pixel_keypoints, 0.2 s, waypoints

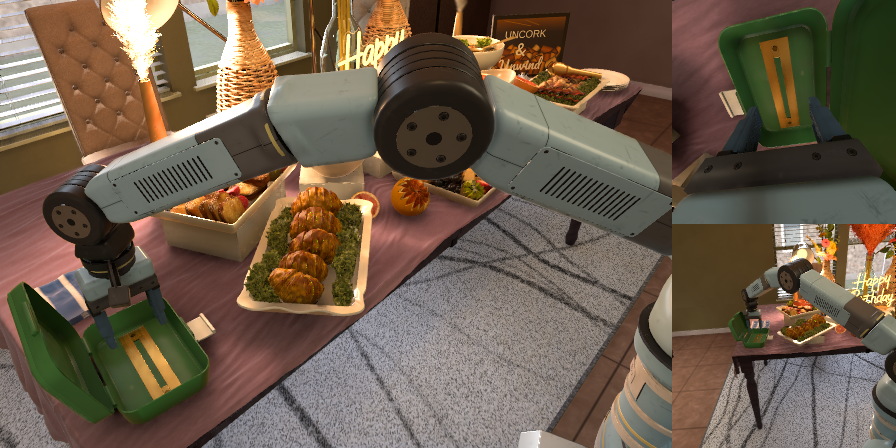R -312 158 751, 3 82 57, -78 37 -50, 67. Camera 644, -3 -82 -57

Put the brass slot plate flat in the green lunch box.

R267513455327586469252636449
